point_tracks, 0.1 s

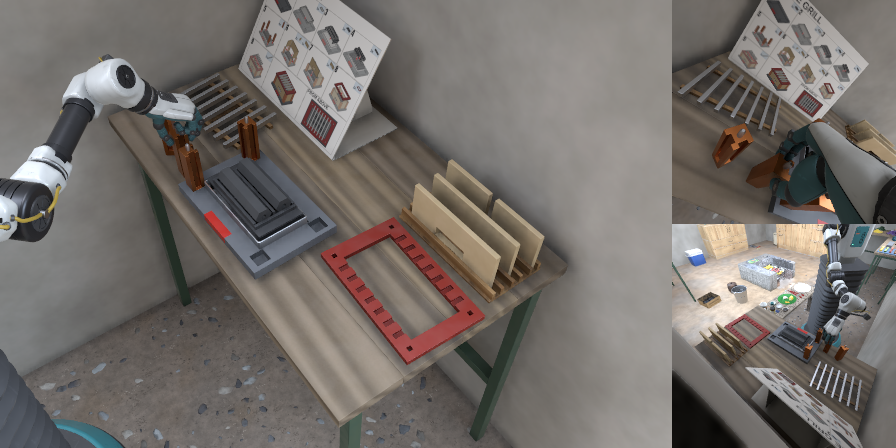R -331 -186 1435, -1 65 76, 85 -40 35, 27, tips 15 24 124, 24 66 126, 6 66 125, -10 40 66, -21 39 59. Base. Camera 1071, 0 -65 -76
0: (168.9, 89.9, 1.344)
1: (168.7, 139.2, 1.427)
2: (189.3, 131.4, 1.443)
3: (0.015, 0.024, 0.124)
4: (0.024, 0.066, 0.126)
5: (0.006, 0.066, 0.125)
6: (-0.010, 0.040, 0.066)
7: (-0.021, 0.039, 0.059)
base: (0.000, 0.000, 0.000)

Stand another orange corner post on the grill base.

0: (168.7, 87.6, 1.341)
1: (172.0, 135.8, 1.426)
2: (185.5, 130.6, 1.438)
3: (0.017, 0.042, 0.119)
4: (0.023, 0.059, 0.123)
5: (0.006, 0.060, 0.123)
6: (-0.010, 0.040, 0.063)
7: (-0.020, 0.039, 0.056)
